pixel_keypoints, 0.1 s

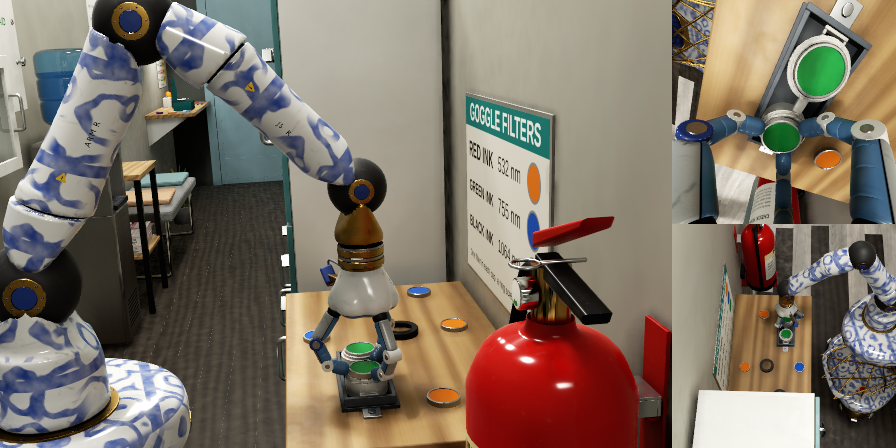R 42 198 991, 6 97 23, 100 -6 -1, 39, tips 0 -31 132, 23 12 132, -23 12 132. Camera 461, -5 -97 -24

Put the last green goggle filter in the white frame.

R525591500506721500554717500t500499501i501500500m499500500
